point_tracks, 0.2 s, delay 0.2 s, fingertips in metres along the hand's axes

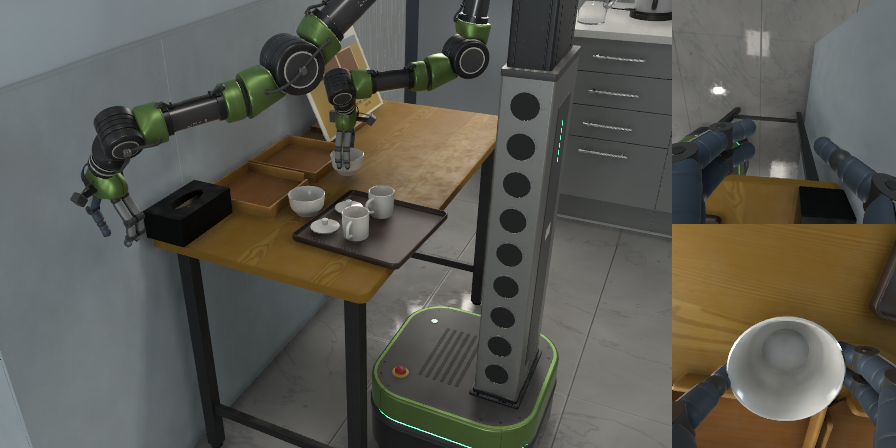R 32 -191 1929, 3 87 48, -22 48 -85, 83, tips 0 -49 145, 12 51 147, -12 51 147. L -432 19 1358, 7 86 50, -87 -19 45, 52, tips 0 36 145, 12 -33 146, -12 -33 146. Base. Camera 826, -3 -88 -48
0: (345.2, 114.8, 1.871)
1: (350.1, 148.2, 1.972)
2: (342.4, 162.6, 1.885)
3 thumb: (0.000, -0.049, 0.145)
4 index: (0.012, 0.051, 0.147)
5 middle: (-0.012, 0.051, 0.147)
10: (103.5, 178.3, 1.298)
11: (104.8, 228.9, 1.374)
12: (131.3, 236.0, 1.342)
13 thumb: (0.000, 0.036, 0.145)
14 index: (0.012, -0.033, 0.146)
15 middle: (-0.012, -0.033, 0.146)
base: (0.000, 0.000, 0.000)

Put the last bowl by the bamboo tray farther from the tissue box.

0: (345.7, 120.4, 1.879)
1: (349.8, 154.4, 1.974)
2: (343.3, 166.8, 1.899)
3 thumb: (0.000, -0.034, 0.144)
4 index: (0.012, 0.038, 0.147)
5 middle: (-0.012, 0.039, 0.146)
10: (103.5, 178.4, 1.298)
11: (104.7, 229.0, 1.374)
12: (131.2, 236.1, 1.342)
